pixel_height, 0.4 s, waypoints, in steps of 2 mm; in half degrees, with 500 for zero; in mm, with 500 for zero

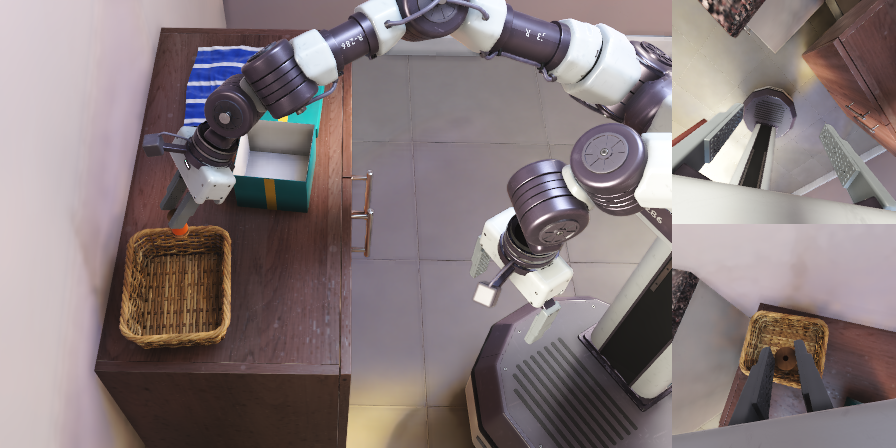R -241 962 626, -51 82 -27, -47 0 88, 26. L 232 892 455, 1 100 0, -54 0 84, 104. Camera 1975, 1 84 54, 100 -1 0

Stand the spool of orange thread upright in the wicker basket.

R174231487500500500498 L500313521500500500500
